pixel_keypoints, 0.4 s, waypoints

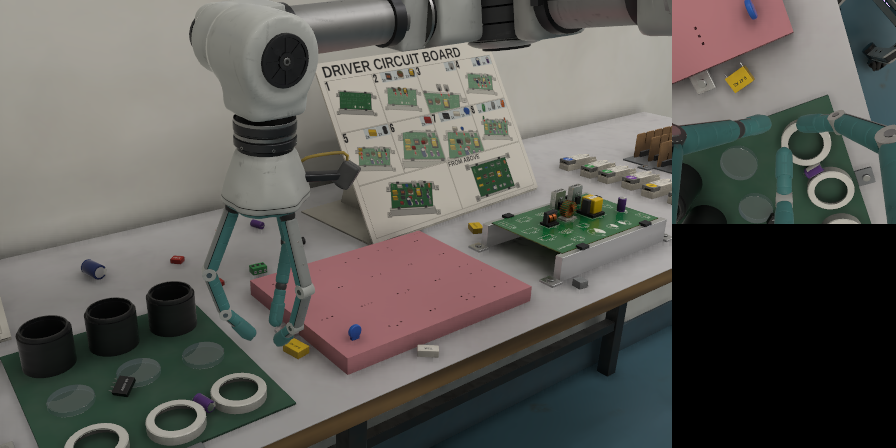R -72 110 752, -3 90 43, -30 41 -86, 26, tips 0 -20 200, 16 10 200, -16 10 200. Base. Camera 457, 0 -92 -38

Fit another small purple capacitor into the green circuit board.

R355547450380693441350721452t500500500i500500500m500500500
